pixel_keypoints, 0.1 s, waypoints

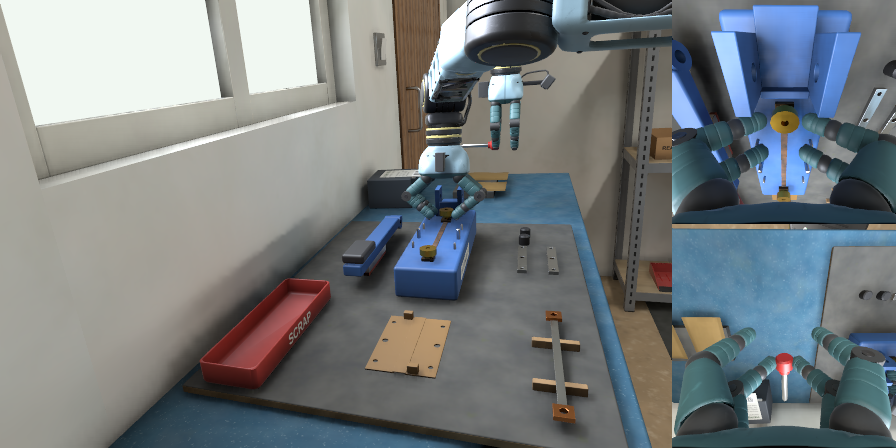R 355 -175 1006, 10 95 30, -35 31 -88, 57, tips 19 -37 131, 19 37 131, -19 16 131, -19 -16 131. L 190 -3 842, 5 98 17, 93 2 -37, 30, tips 18 23 109, 19 -23 109, -19 -23 109, -19 23 109. Base. Camera 336, -10 -95 -30

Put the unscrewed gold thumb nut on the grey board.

R667286500668370502666379497t500500500i500499500m500483493r500516494 L606393500618496502596495498t500495500i500505500m500505500r500495500 B500500500
